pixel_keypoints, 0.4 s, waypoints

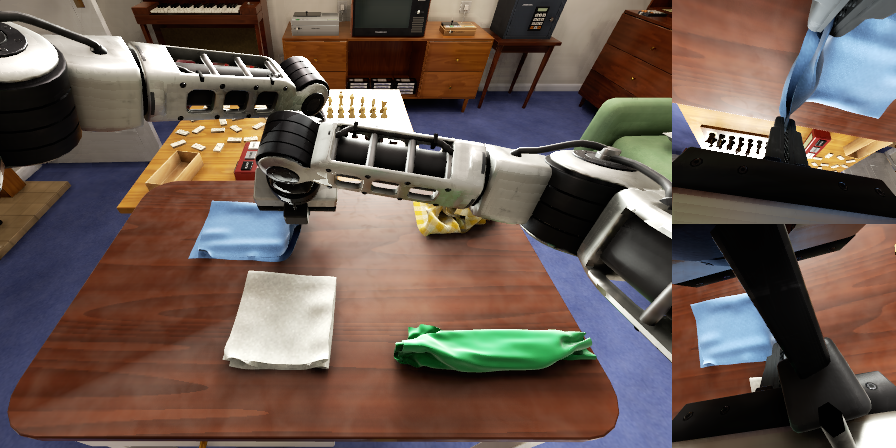R -60 -19 525, -5 30 95, 100 1 5, 3. L -57 -101 605, -5 39 92, -100 -2 -4, 3. Base. Head 0 46. Camera 1276, 0 -70 -72

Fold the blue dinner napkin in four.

R428399403432456425450456426 L441323421442395436457396436 B500500500
